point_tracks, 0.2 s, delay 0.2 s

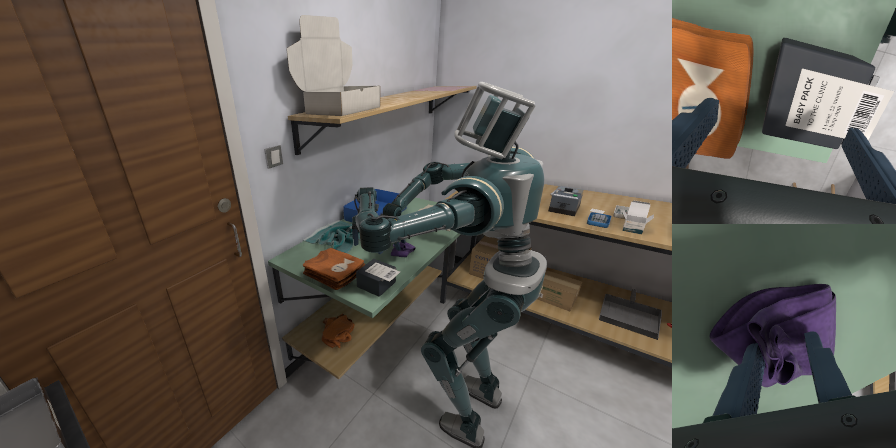R 295 93 1505, 30 69 66, 58 -68 45, 36. L 125 87 1285, 7 90 42, 76 23 -61, 105. Base. Camera 806, -7 -90 -43
0: (394.9, 225.3, 1.426)
1: (396.7, 247.7, 1.492)
2: (402.6, 239.1, 1.517)
10: (366.3, 217.2, 1.234)
11: (380.7, 249.8, 1.246)
12: (354.3, 241.0, 1.323)
base: (0.000, 0.000, 0.000)

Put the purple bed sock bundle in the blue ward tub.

0: (395.9, 218.4, 1.414)
1: (396.3, 243.0, 1.470)
2: (401.5, 235.1, 1.502)
10: (370.8, 216.6, 1.256)
11: (384.9, 248.6, 1.268)
12: (358.6, 240.1, 1.345)
